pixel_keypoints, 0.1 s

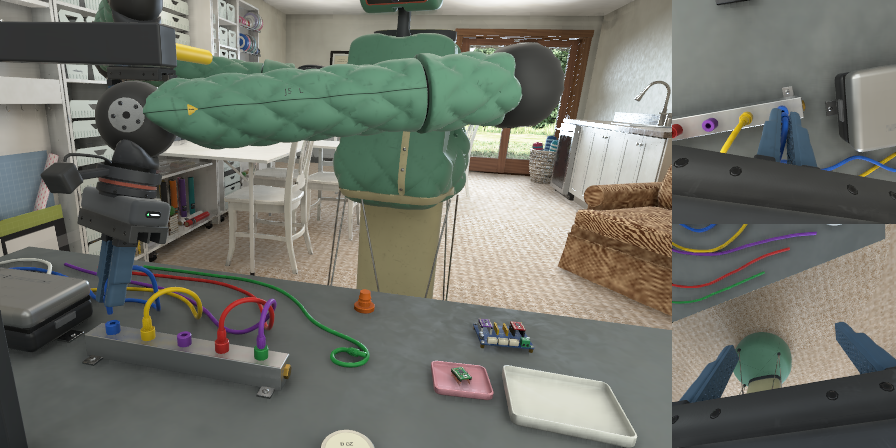R -350 -188 789, -4 96 29, -94 -13 30, 110. L -269 83 513, -19 98 7, -82 -19 53, 8. Camera 316, 4 -96 -28

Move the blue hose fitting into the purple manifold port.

R304243500339349501283344500 L292451503273594498281602507
